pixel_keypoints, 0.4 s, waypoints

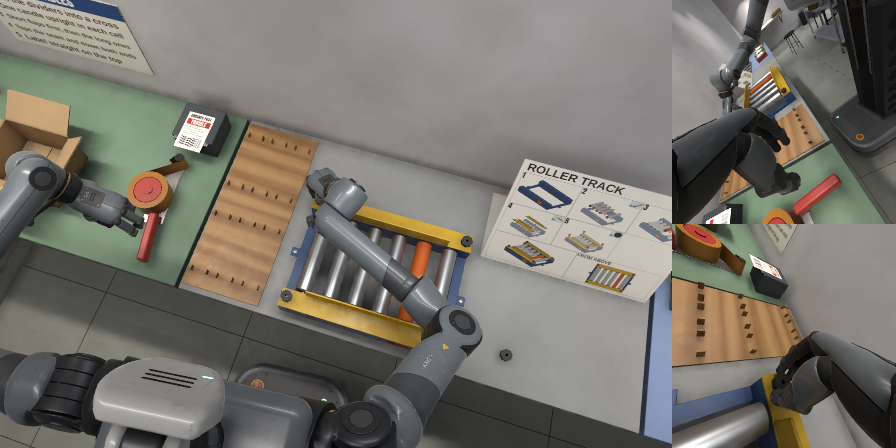R -40 -64 1247, 0 37 93, -47 -82 32, 22, tips 17 28 124, 25 66 125, 6 67 125, -13 40 67. L -482 5 1087, 0 36 93, -98 -20 8, 43, tips 17 -17 124, 26 -76 125, 6 -76 125, -13 -40 66. Base. Camera 1221, -1 -36 -93

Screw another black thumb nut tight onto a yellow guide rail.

R482430500484467503483456498t504534486i499482494m500483493r500500495 L261470500275497500298506500t500500500i500500500r500500500 B500500500
